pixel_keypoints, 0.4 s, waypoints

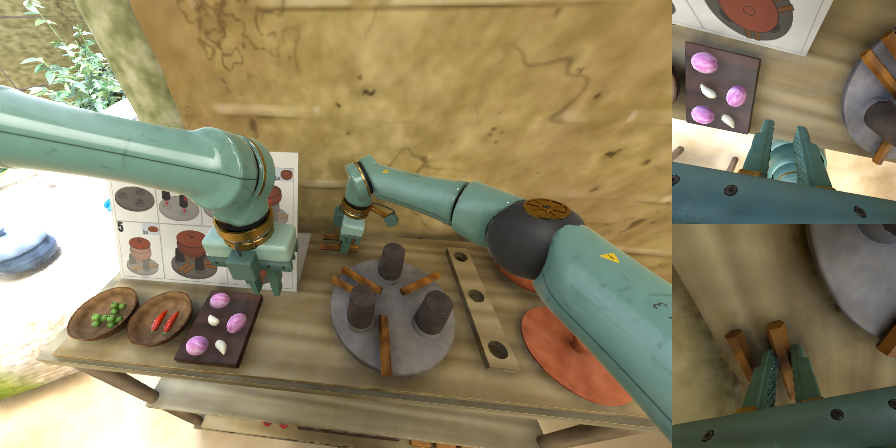R 22 57 619, -17 73 67, -9 66 -74, 17. L -113 101 385, 0 75 66, 100 6 -6, 23. Base. Head 5 41. Camera 1283, 0 -75 -66

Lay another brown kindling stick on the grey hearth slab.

R523469461512519462511531470 L413511500 B500500500
